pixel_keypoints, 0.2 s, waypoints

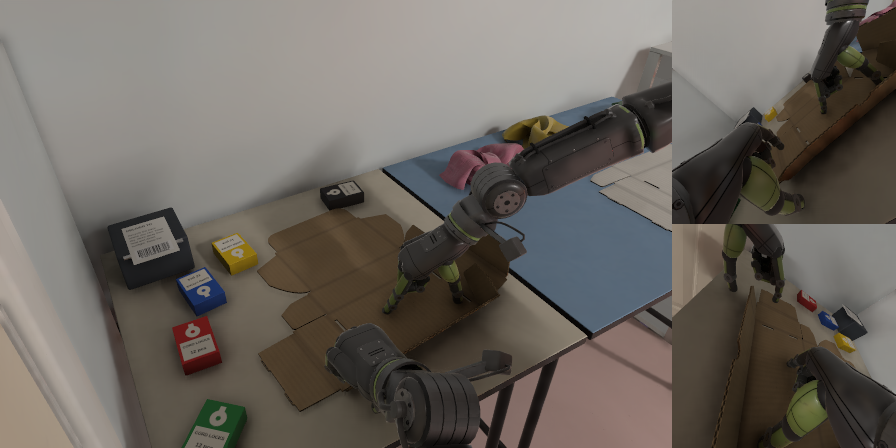R 140 129 843, 2 80 60, -99 12 -12, 73, tips 15 -14 122, 15 105 124, 6 44 74, -10 40 66, -21 39 60. L 36 204 698, -14 58 80, 43 76 -49, 48, tips 15 -4 125, 15 -90 125, 6 -44 74, -10 -40 65, -21 -39 59. Base. Camera 616, -3 -81 -59

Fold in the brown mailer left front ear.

R592541511609620509563630511t499507501i501503498m500500499r500500499l500500500 L542669505536760502513688506t500500500i500500500m500500501r500500500l500500501 B500500501
